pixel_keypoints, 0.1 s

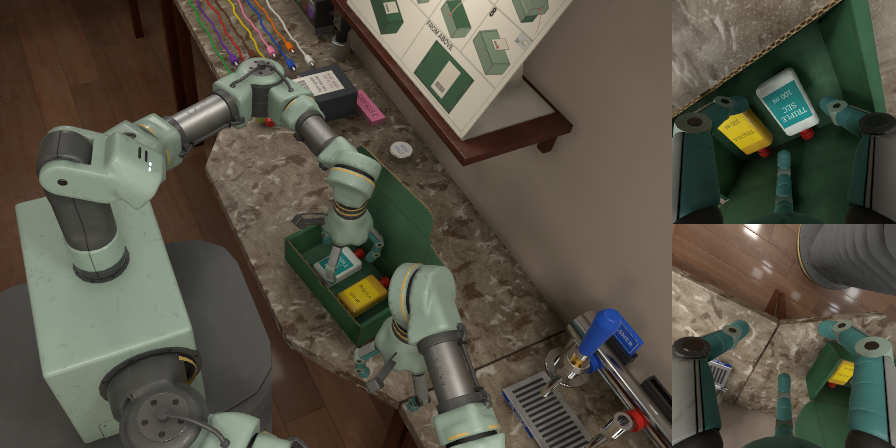R 98 241 1021, -6 63 78, -41 -73 55, 87, tips 0 -52 147, 45 26 147, -44 26 147. L 15 66 1263, -7 63 77, -58 -65 48, 90, tips 0 54 147, 46 -26 146, -46 -26 147. Base. Camera 1075, 7 -63 -77

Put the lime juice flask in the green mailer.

R571668500577769499544679501t500500500i500500500m500500500 L497456483481490486506547484t500500500i500500500m500500500 B500500500
